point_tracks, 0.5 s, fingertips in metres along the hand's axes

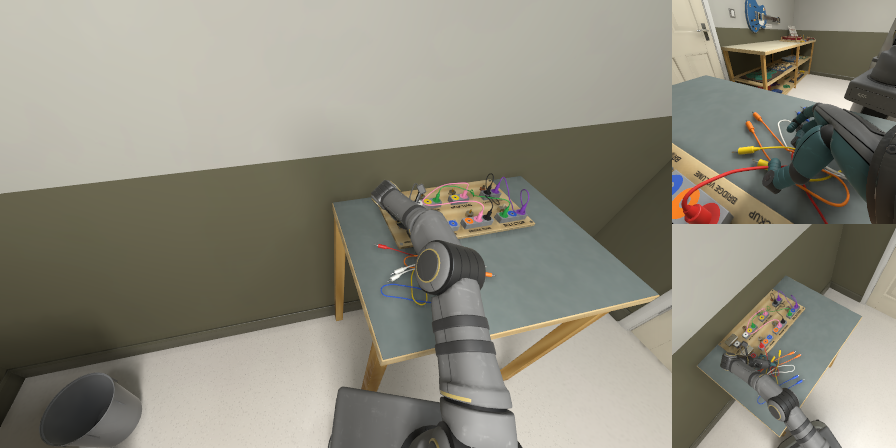R 295 56 776, 65 37 67, 31 68 -67, 29, tips 13 11 91, 13 68 91, 5 37 62. Base. Camera 654, 0 -70 -71
0: (420.7, 227.9, 0.695)
1: (434.7, 236.8, 0.792)
2: (444.4, 249.4, 0.759)
3 thumb: (0.013, 0.011, 0.091)
4 index: (0.013, 0.068, 0.091)
5 middle: (0.005, 0.037, 0.062)
base: (0.000, 0.000, 0.000)

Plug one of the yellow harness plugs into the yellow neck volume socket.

0: (420.6, 238.3, 0.723)
1: (435.1, 247.0, 0.816)
2: (442.4, 256.8, 0.790)
3 thumb: (0.014, 0.017, 0.091)
4 index: (0.014, 0.060, 0.091)
5 middle: (0.005, 0.037, 0.063)
